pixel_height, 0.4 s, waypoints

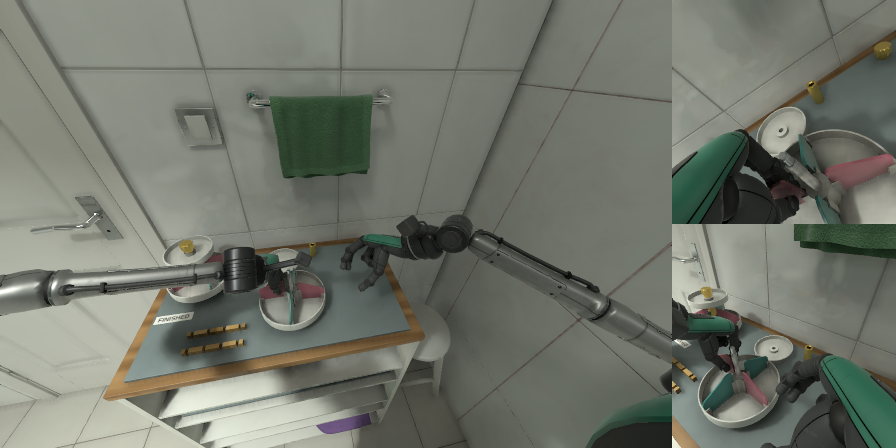R 46 389 333, -51 82 -26, -47 -1 88, 51, tips 15 14 124, 24 80 126, 6 80 126, -10 40 66, -21 39 59. L -141 469 359, 9 100 4, 20 2 -98, 0, tips 15 -38 124, 23 -51 126, 5 -53 124, -11 -42 57, -22 -41 52. Base. Camera 554, 1 60 80, 100 -1 0

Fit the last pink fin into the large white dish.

R354274164t500500500i500499500m500500500r500500500l500500500 L278289073500500502500t501492498i500498501m500503498r500500500l501501501 B500500500
